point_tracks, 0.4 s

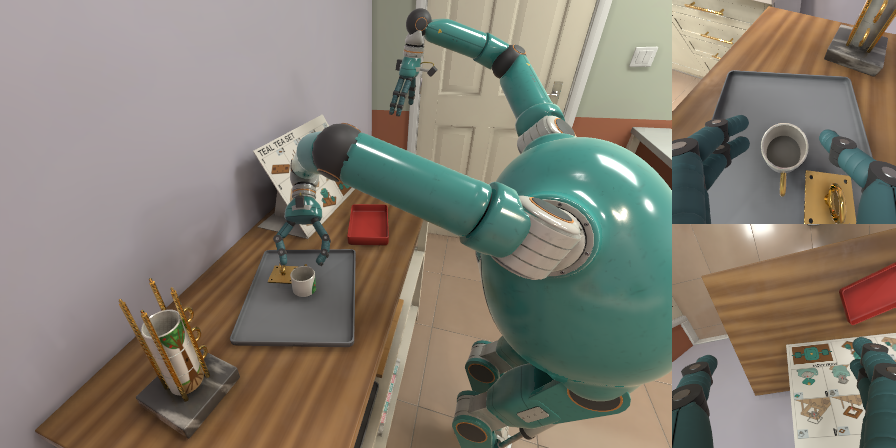R 223 -391 1104, -7 81 58, -50 48 -72, 126, tips 0 -75 146, 12 74 147, -12 74 147. L -79 81 783, 0 96 -27, -100 2 7, 68, tips 0 43 145, 12 -42 147, -12 -42 147. Base. Camera 574, -5 -85 -53
0: (409.9, 64.9, 1.034)
1: (410.1, 99.6, 1.157)
2: (394.5, 109.6, 1.052)
3: (0.000, -0.075, 0.146)
4: (0.012, 0.074, 0.147)
5: (-0.012, 0.074, 0.147)
10: (302.6, 208.6, 0.815)
11: (282.5, 257.7, 0.786)
12: (319.9, 257.4, 0.780)
13: (0.000, 0.043, 0.145)
14: (0.012, -0.042, 0.147)
15: (-0.012, -0.042, 0.147)
base: (0.000, 0.000, 0.000)

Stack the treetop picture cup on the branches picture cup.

0: (409.9, 64.9, 1.034)
1: (410.1, 99.7, 1.157)
2: (394.5, 109.7, 1.052)
10: (303.6, 217.2, 0.827)
11: (284.7, 265.8, 0.798)
12: (319.6, 265.6, 0.792)
13: (0.000, 0.042, 0.145)
14: (0.012, -0.041, 0.147)
15: (-0.012, -0.041, 0.147)
